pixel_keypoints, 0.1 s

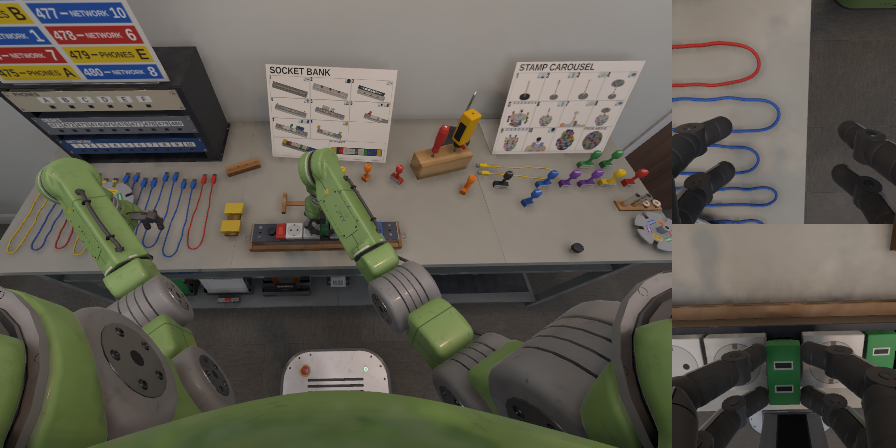R -34 6 819, 0 49 87, 100 -2 1, 21, tips 18 -18 147, 18 18 147, -18 18 147, -18 -19 147. L -499 45 745, 0 49 87, -1 87 -49, 74, tips 18 45 146, 18 -45 147, -18 -45 147, -18 45 147. Base. Camera 797, 0 -49 -87

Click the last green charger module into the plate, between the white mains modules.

R486467501484502501492501501t500503499i500496499m500496498r500504498 L282489500307546503318503497t500499500i500501500m500500500r500500500 B500500500
